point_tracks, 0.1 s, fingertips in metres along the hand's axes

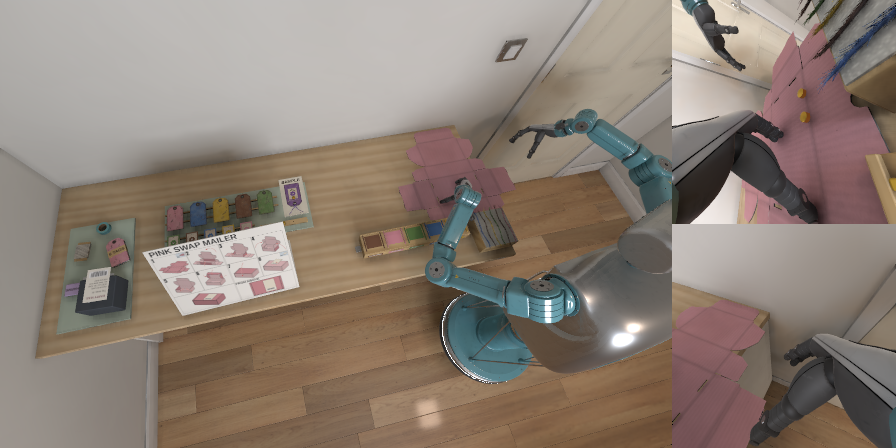R 776 -321 1303, -45 67 59, -22 -73 65, 96, tips 15 -12 123, 21 106 124, 4 106 125. L 490 -134 1322, -31 9 95, -69 66 -29, 96, tips 14 14 122, 19 -103 125, 4 -106 125. Base. Camera 1151, 2 -41 -91
0: (544.4, 121.9, 1.232)
1: (528.7, 154.6, 1.265)
2: (511.8, 138.9, 1.340)
3 thumb: (0.015, -0.012, 0.123)
4 index: (0.021, 0.106, 0.124)
5 middle: (0.004, 0.106, 0.125)
10: (470.7, 186.0, 1.208)
11: (442.1, 200.3, 1.305)
12: (458.1, 183.0, 1.338)
13 thumb: (0.014, 0.014, 0.122)
14 index: (0.019, -0.103, 0.125)
15 middle: (0.004, -0.106, 0.125)
base: (0.000, 0.000, 0.000)

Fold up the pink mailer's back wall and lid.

0: (537.8, 121.9, 1.260)
1: (523.4, 153.5, 1.281)
2: (506.4, 140.1, 1.364)
10: (476.3, 185.4, 1.216)
11: (447.5, 200.0, 1.312)
12: (463.1, 182.9, 1.347)
13 thumb: (0.016, 0.011, 0.123)
14 index: (0.023, -0.107, 0.124)
